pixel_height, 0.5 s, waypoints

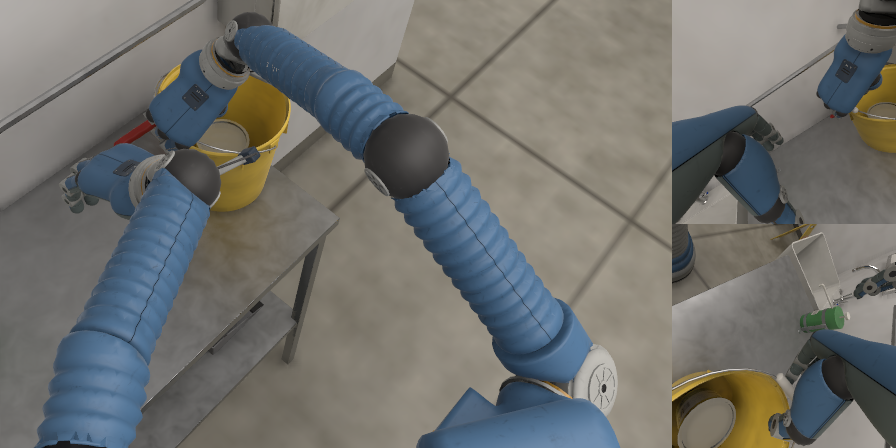R -122 1180 978, -18 80 57, -60 37 -71, 33, tips 27 34 198, 27 116 200, 11 70 119, -19 65 107. L -162 1071 671, 0 100 0, 78 0 -63, 154, tips 26 17 196, 37 -167 199, 7 -168 200, -22 -169 194. Camera 1480, 13 83 54, 99 -15 0

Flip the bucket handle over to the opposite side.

R213075373482498525499t500499500i500500500m500500500r500500500 L139219409500500500500
